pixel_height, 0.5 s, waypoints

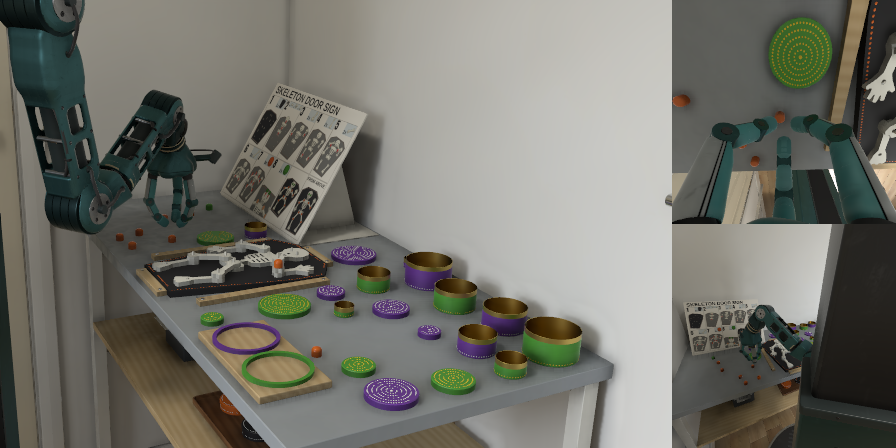R -308 542 1704, 1 100 -1, -4 -1 -100, 20, tips 0 -18 152, 16 9 153, -16 9 153. Base. Camera 593, 1 30 95, 100 -4 0

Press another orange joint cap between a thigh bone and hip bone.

R170222039501498501499t500500500i500500500m500500500
